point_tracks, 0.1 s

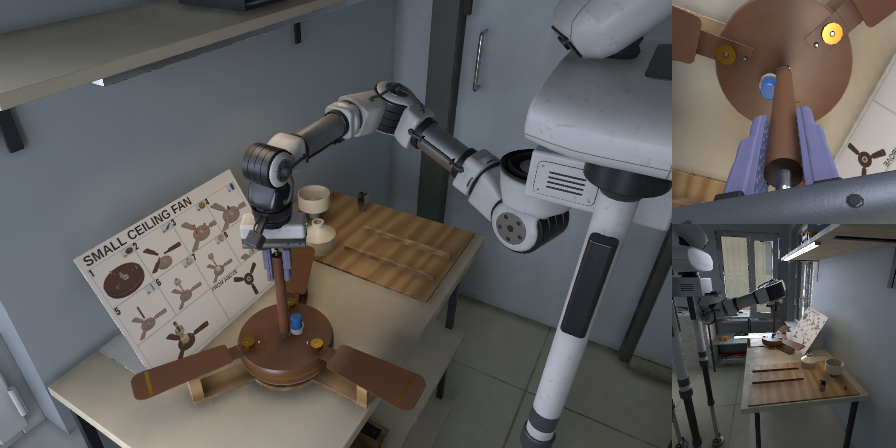R -106 92 948, 2 83 55, -100 2 2, 20. Base. Camera 1624, -2 -84 -55
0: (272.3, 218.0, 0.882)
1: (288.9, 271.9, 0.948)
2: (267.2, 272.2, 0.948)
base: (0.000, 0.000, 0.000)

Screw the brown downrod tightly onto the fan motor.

0: (272.0, 217.8, 0.880)
1: (282.3, 273.6, 0.942)
2: (273.6, 270.3, 0.951)
